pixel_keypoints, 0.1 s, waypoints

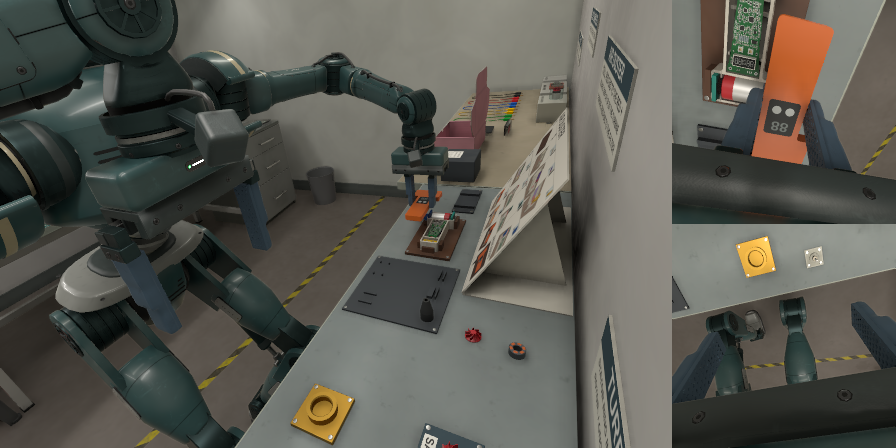R -108 44 328, 16 86 48, -47 49 -73, 110. L 195 -53 809, 17 86 48, -86 -11 50, 36. Base. Camera 445, -16 -86 -48

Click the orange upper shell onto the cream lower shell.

R333381499 L567400482562476482581478488 B500500500
